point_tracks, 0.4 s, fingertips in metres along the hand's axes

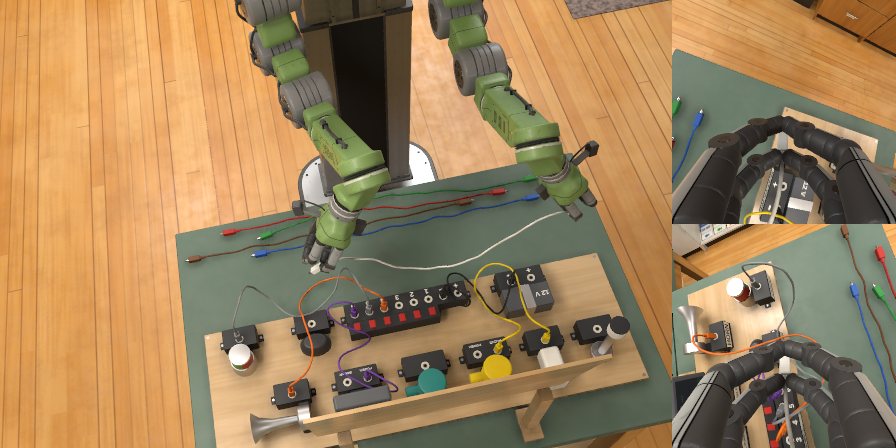R -40 70 1450, -35 63 69, 3 -73 68, 0, tips 18 -4 145, 18 5 146, -18 8 146, -18 -7 146. L 481 -38 1466, 52 41 75, 43 63 -64, 0, tips 18 3 145, 18 -5 147, -18 -9 147, -18 6 147. Base. Camera 1496, -8 -49 -87
0: (336.3, 219.8, 1.367)
1: (314.4, 262.4, 1.443)
2: (314.9, 254.7, 1.457)
3 thumb: (0.018, -0.004, 0.145)
4 index: (0.018, 0.005, 0.146)
5 middle: (-0.018, 0.008, 0.146)
6 ring: (-0.018, -0.007, 0.146)
10: (558.7, 176.7, 1.376)
11: (579.9, 207.2, 1.460)
12: (573.5, 201.0, 1.472)
13 thumb: (0.018, 0.003, 0.145)
14 index: (0.018, -0.005, 0.147)
15 middle: (-0.018, -0.009, 0.147)
16 ring: (-0.018, 0.006, 0.147)
base: (0.000, 0.000, 0.000)

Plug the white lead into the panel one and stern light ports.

0: (366.1, 240.0, 1.328)
1: (356.0, 284.3, 1.410)
2: (359.1, 276.6, 1.424)
3 thumb: (0.018, 0.028, 0.122)
4 index: (0.018, -0.039, 0.108)
5 middle: (-0.018, -0.037, 0.110)
6 ring: (-0.018, 0.038, 0.108)
10: (602.5, 193.0, 1.339)
11: (608.6, 231.3, 1.426)
12: (599.8, 226.3, 1.438)
13 thumb: (0.018, -0.029, 0.122)
14 index: (0.018, 0.041, 0.106)
15 middle: (-0.018, 0.039, 0.107)
16 ring: (-0.018, -0.040, 0.107)
